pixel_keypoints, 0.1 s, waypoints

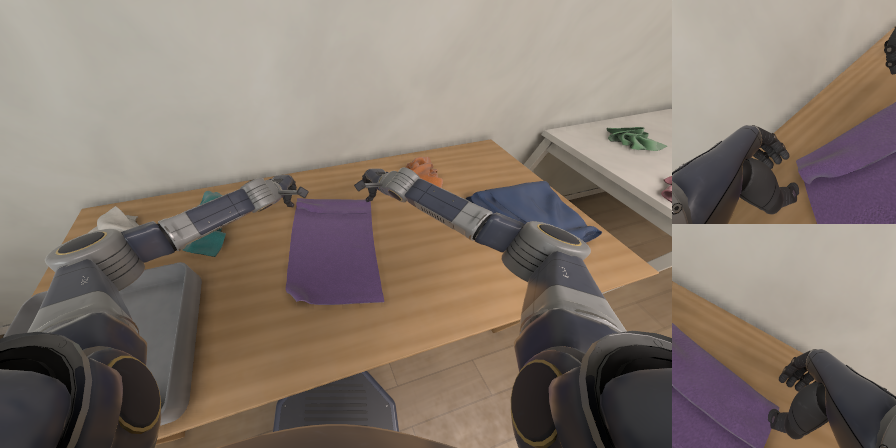R 109 -113 798, -16 42 89, -14 -90 40, 41, tips 15 20 124, 21 74 125, 4 76 125, -13 77 122, -27 78 109. L -153 -90 782, 11 41 91, -2 91 -41, 36, tips 15 -23 124, 21 -73 125, 4 -74 125, -13 -73 122, -28 -75 109. Base. Head 0 52. Camera 1425, 0 -62 -79

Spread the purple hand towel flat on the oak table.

R537421500530468492526444502t500498500i500501500m500500500r500500500l500500500 L453425530461467519463453517t500498500i500502500m500501500r500500500l500500500 B500500500 E501500
